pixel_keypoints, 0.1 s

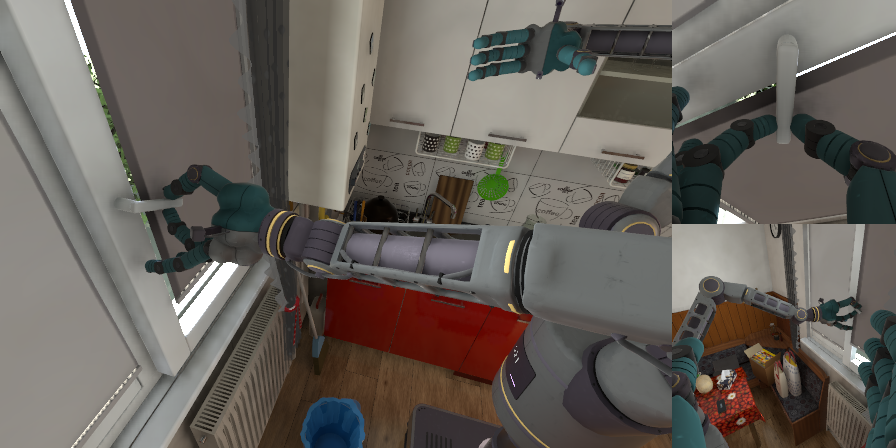R 448 -376 777, -64 49 -59, -76 -34 55, 202, tips 0 -119 232, 37 116 235, 0 116 235, -37 116 235. L -324 -39 669, -91 -22 36, 16 -97 -21, 13, tips 0 22 231, 37 -125 232, 0 -19 233, -37 -125 232. Camera 2013, 6 -80 -60

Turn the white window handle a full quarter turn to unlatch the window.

R704244500745264500642253500 L387480500339451491339465492t500481492i500500500m500531486r500500500
